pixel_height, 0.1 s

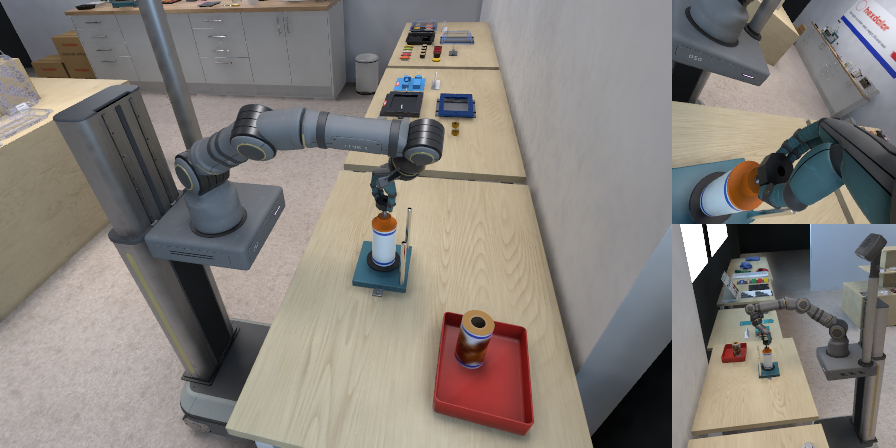R 77 499 691, 0 100 0, -42 0 91, 33, tips 13 16 105, 17 62 105, 4 62 105. Base. Camera 708, -4 63 78, 100 6 0

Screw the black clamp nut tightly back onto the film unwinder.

R383201207500500500485t502527492i499482495m500490497 B500500500
